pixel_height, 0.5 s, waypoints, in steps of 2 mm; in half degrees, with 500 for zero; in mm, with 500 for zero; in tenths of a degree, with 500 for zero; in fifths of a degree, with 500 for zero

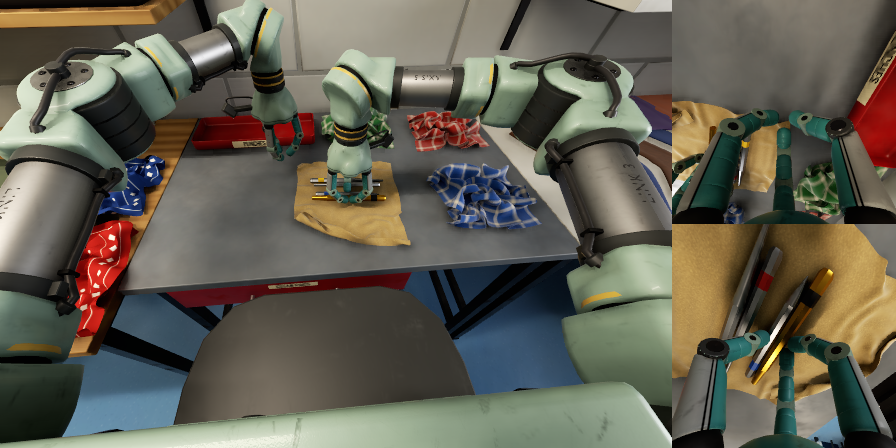R 26 407 404, 0 100 0, 0 0 -100, 17, tips 0 -27 146, 11 7 144, -5 7 144. L -129 367 516, 0 100 0, -72 0 69, 15, tips 0 16 146, 14 -7 147, -13 -8 147. Base. Head -5 51. Camera 1207, 0 78 62, 100 0 0

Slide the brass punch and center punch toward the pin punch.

R347195400500500500502t500499500i501500500m498501500 L282150420500500500501t500500501i500500500m499500500 B500500500
